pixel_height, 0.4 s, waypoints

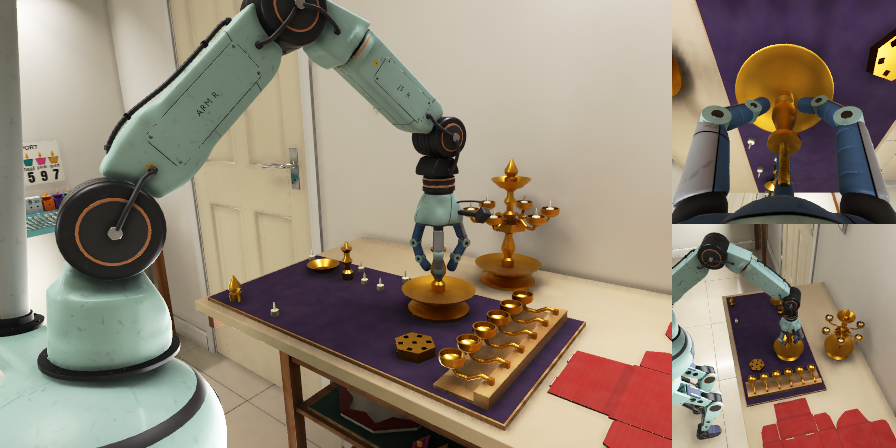R 185 316 845, 0 100 0, -96 0 -28, 37, tips 0 -27 147, 23 13 147, -23 13 147. Base. Camera 418, -1 25 97, 100 6 0

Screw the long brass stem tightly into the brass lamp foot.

R438265102500502500489t500505500i495497500m505497500 B499500500
